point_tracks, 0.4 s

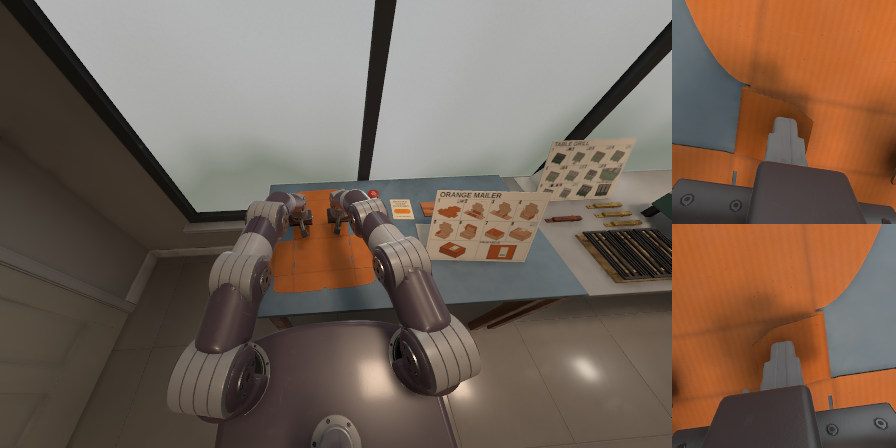R 9 5 1027, -2 43 90, 99 -9 7, 0. L -148 18 1017, -1 43 90, 99 -9 6, 0. Base. Camera 856, 0 -60 -80
0: (337.8, 211.5, 0.919)
1: (334.7, 224.3, 1.027)
2: (339.1, 223.9, 1.028)
10: (298.8, 214.7, 0.908)
11: (304.5, 226.7, 1.017)
12: (300.1, 227.1, 1.016)
base: (0.000, 0.000, 0.000)

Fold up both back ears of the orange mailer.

0: (337.0, 202.2, 0.872)
1: (333.9, 216.6, 0.980)
2: (338.5, 216.2, 0.981)
10: (297.8, 205.8, 0.861)
11: (303.9, 219.4, 0.970)
12: (299.3, 219.8, 0.969)
